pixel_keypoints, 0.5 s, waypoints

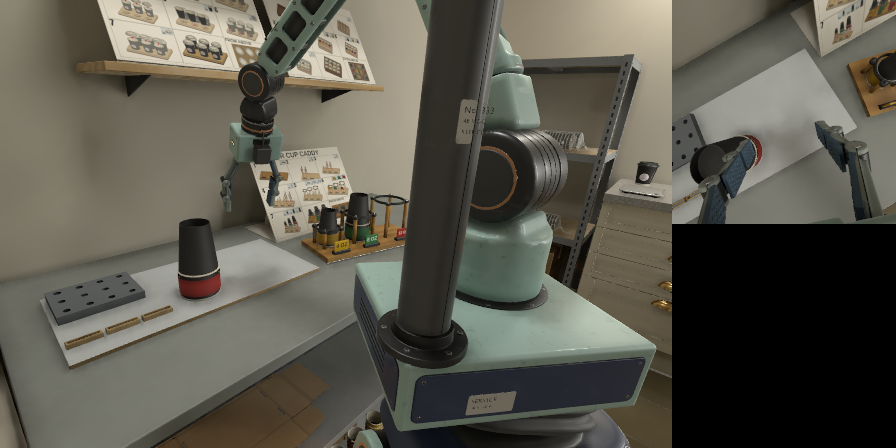R -201 -55 843, -22 76 61, 86 -14 50, 90. Camera 445, 4 -94 -33

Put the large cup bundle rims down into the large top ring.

R361396372332474382388466389
